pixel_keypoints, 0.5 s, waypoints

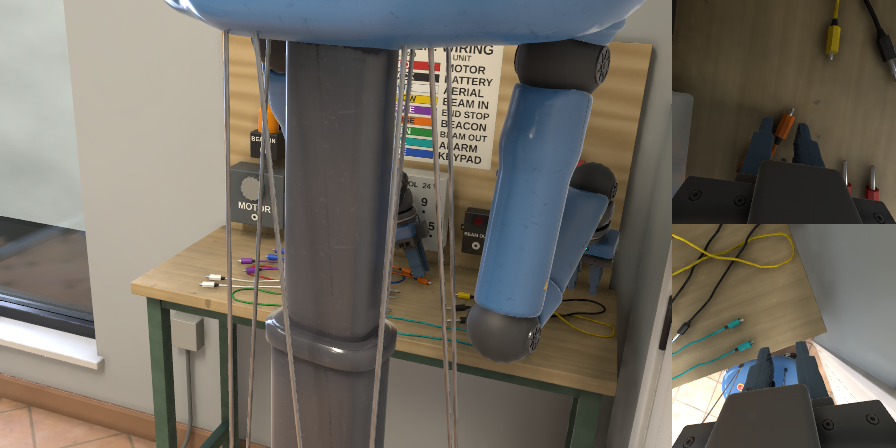R 450 107 1266, 17 76 63, 85 20 -48, 27. L 205 110 1681, 33 93 17, -38 30 -87, 26. Base. Camera 699, 3 -94 -34

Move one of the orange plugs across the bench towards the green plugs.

R749512500 L568507504581581504586570504 B500500500
